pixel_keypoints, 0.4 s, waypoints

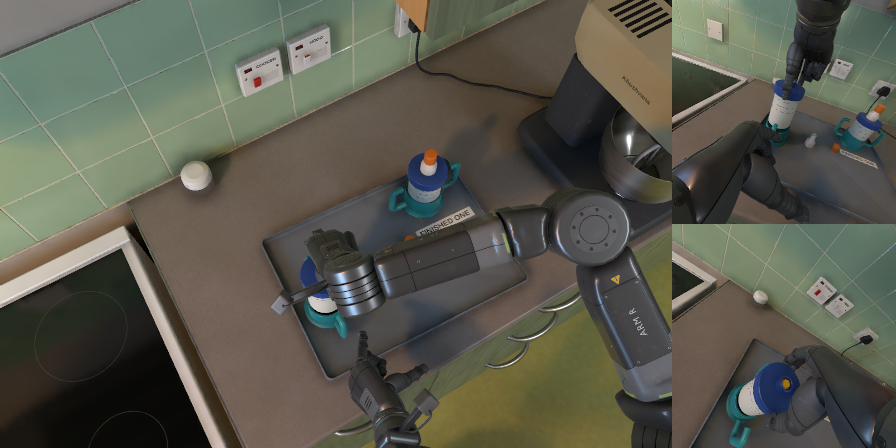R -18 85 1029, 3 45 89, -34 -84 43, 68, tips 14 7 124, 23 91 125, 7 89 125, -10 43 56, -22 41 51. L 93 217 1028, 41 -34 85, 87 43 -24, 71, tips 15 12 123, 15 -104 124, 6 -44 75, -10 -40 66, -22 -39 60. Base. Camera 1137, -3 -44 -90

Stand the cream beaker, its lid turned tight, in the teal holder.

R485532508496604511482548504t503533495i497483499m501484497r500500500l500500500 L528751500577708501531671499t500500500i501499500m500501500r500500500l500500500 B500500500
